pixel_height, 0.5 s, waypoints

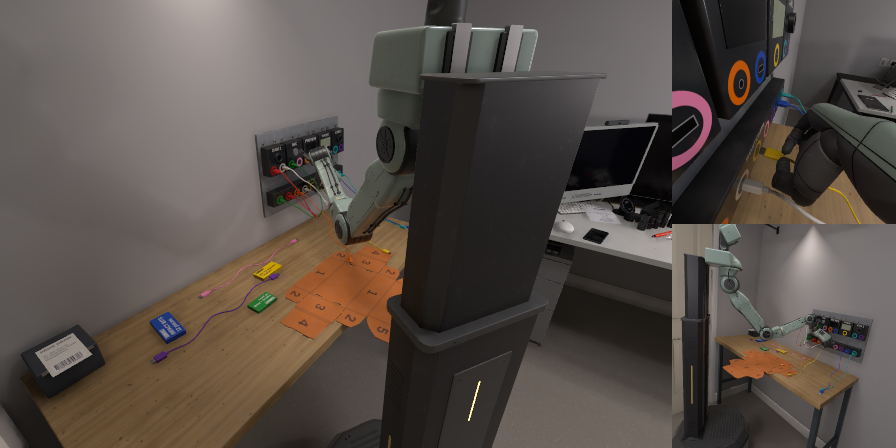R -68 518 1357, -35 88 32, 67 0 74, 1, tips 23 42 129, 24 69 131, 8 54 76, -14 52 67. Base. Camera 689, 0 45 89, 100 0 0

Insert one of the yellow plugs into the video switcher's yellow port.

R319188173500500500499t501504498i501494497m500500500r500500500 B500500500
